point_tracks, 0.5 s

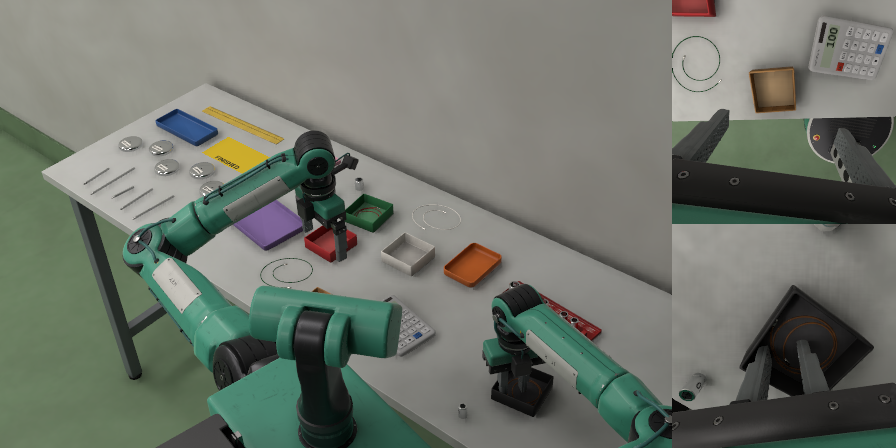R 340 313 1729, 8 78 62, 98 -18 10, 28. L -24 32 1817, 8 78 62, 57 47 -67, 110. Base. Camera 1366, -8 -78 -62
0: (514.6, 341.8, 1.655)
1: (500.0, 387.9, 1.726)
2: (523.6, 383.0, 1.731)
10: (318.0, 191.3, 1.743)
11: (341.7, 254.9, 1.774)
12: (305.5, 223.8, 1.861)
base: (0.000, 0.000, 0.000)

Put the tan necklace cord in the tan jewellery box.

0: (513.8, 345.8, 1.661)
1: (499.2, 391.5, 1.733)
2: (522.8, 386.6, 1.738)
10: (317.9, 191.3, 1.743)
11: (341.7, 255.0, 1.774)
12: (305.4, 223.8, 1.861)
